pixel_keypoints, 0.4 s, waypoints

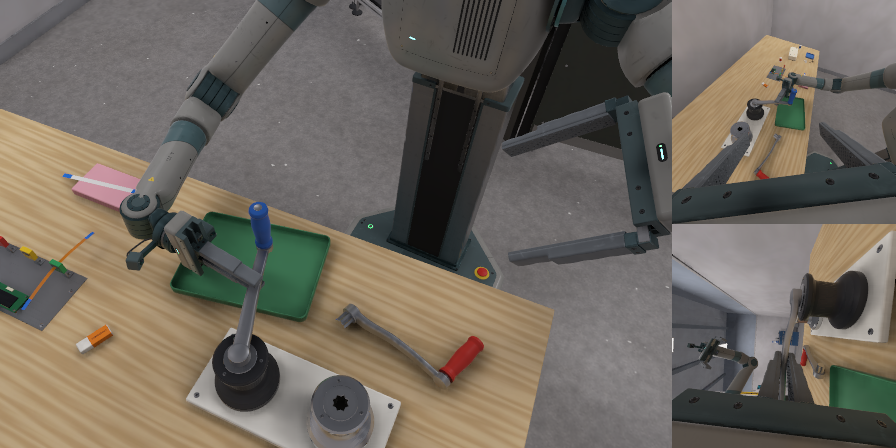R -139 98 887, 84 44 -30, 1 55 84, 12. L 212 -28 601, -71 21 67, 6 -93 36, 128. Camera 905, 0 -61 -80

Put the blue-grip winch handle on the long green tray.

R363532492417575496417584485 L794421500
